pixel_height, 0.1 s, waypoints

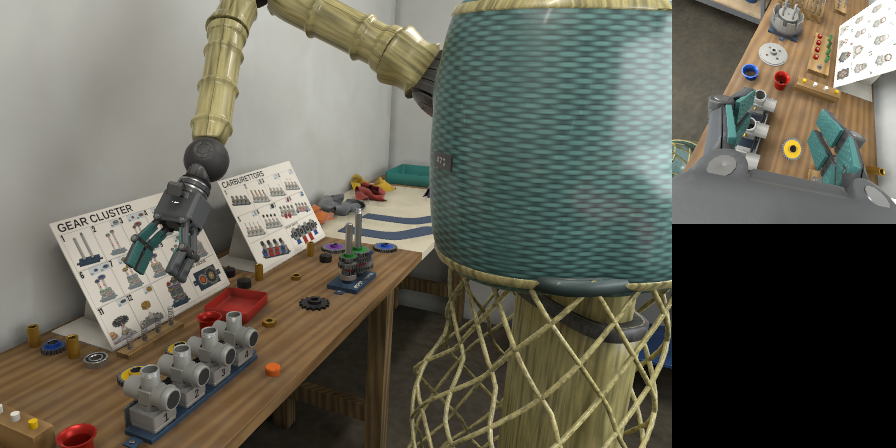R -311 350 911, -28 72 -63, -92 0 40, 80. Base. Camera 601, 1 28 96, 100 -2 0

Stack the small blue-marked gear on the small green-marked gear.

R155267250500500500500 B500500471
